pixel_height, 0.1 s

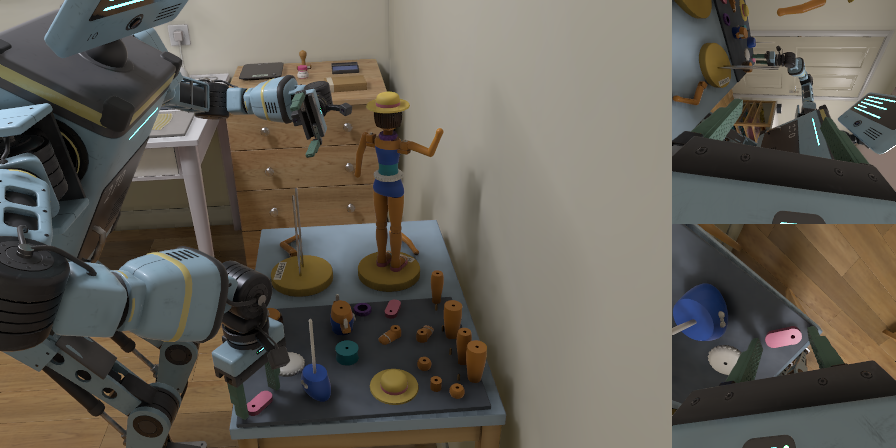R -160 710 712, 1 100 -1, -60 0 -80, 64. L -101 498 1342, -15 6 -99, -22 -97 -3, 110. Base. Camera 741, -2 49 87, 100 5 0

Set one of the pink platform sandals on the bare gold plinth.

R257397024 L302130243
